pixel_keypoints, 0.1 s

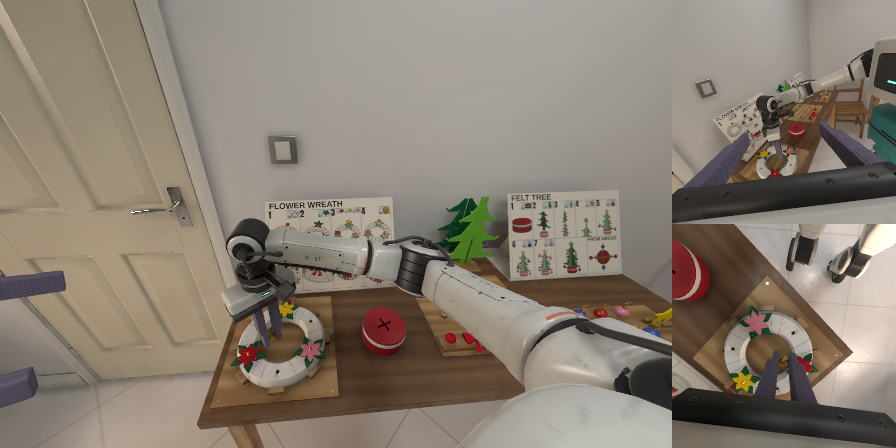R -146 252 532, 1 87 50, -75 33 -57, 17. L -294 98 230, 76 -5 65, 60 42 -68, 128. Base. Head -36 30. Camera 1364, 0 -87 -50

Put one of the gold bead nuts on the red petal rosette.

R405614499421663500410677498 L065738500174751499215582500 B500500500 E500500
